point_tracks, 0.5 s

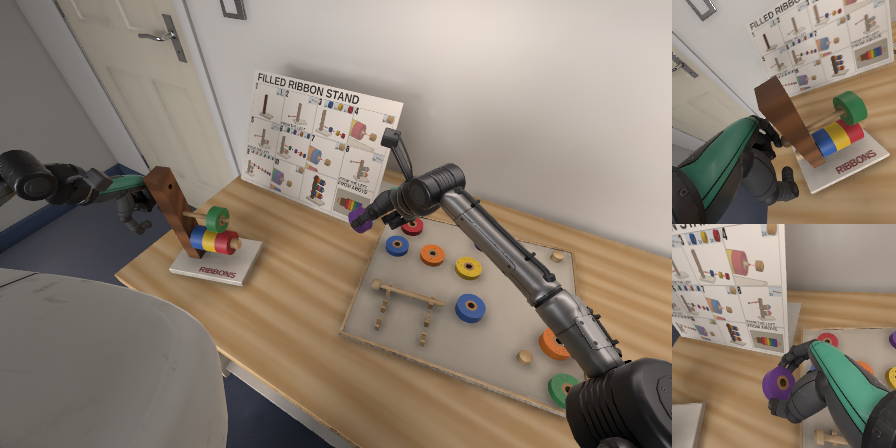R 57 -12 677, -69 45 57, 49 -29 82, 44, tips 15 17 124, 24 76 125, 6 76 125, -10 42 56, -22 42 51. L -366 -8 669, 22 70 68, -24 71 -66, 19, tips 17 -23 106, 17 -70 107, 7 -44 74, -10 -40 66, -21 -39 59. Base. Camera 601, -4 -69 -72
0: (410.1, 187.7, 0.608)
1: (355.7, 221.7, 0.651)
2: (368.9, 213.0, 0.704)
3: (0.015, 0.017, 0.124)
4: (0.024, 0.076, 0.125)
5: (0.006, 0.076, 0.125)
6: (-0.010, 0.042, 0.056)
7: (-0.022, 0.042, 0.051)
10: (117.1, 171.6, 0.588)
11: (150.5, 225.8, 0.656)
12: (161.9, 212.5, 0.682)
13: (0.017, -0.023, 0.106)
14: (0.017, -0.070, 0.107)
15: (0.007, -0.044, 0.074)
16: (-0.010, -0.040, 0.066)
17: (-0.021, -0.039, 0.059)
base: (0.000, 0.000, 0.000)

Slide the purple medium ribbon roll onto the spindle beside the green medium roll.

0: (363.5, 207.9, 0.610)
1: (302.1, 221.5, 0.636)
2: (313.4, 218.3, 0.681)
3: (0.016, 0.035, 0.121)
4: (0.023, 0.067, 0.124)
5: (0.006, 0.067, 0.123)
6: (-0.011, 0.042, 0.056)
7: (-0.021, 0.041, 0.052)
10: (117.1, 171.6, 0.588)
11: (150.6, 225.7, 0.656)
12: (161.9, 212.5, 0.682)
14: (0.017, -0.071, 0.108)
16: (-0.010, -0.041, 0.066)
17: (-0.021, -0.039, 0.060)
